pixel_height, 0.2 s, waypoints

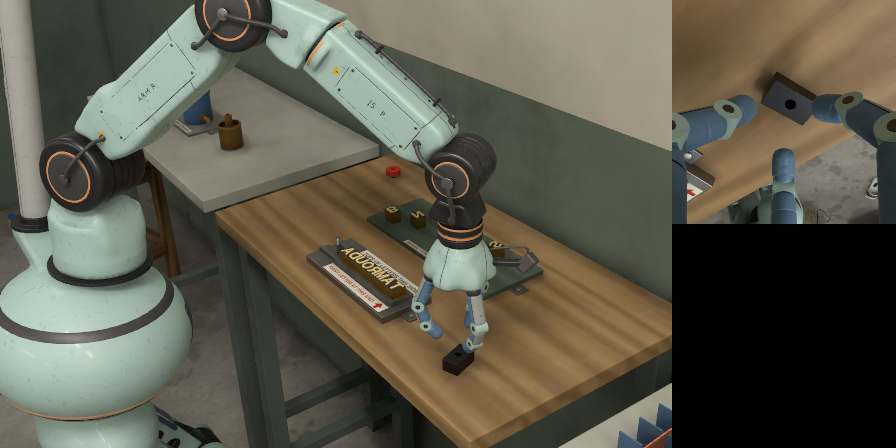R 119 698 945, -2 100 1, -63 0 -78, 44, tips 0 -30 146, 26 15 147, -26 15 146. Base. Camera 756, -4 48 88, 100 8 0

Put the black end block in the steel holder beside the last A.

R459336048499501499501i500499499m500500500 B500500500
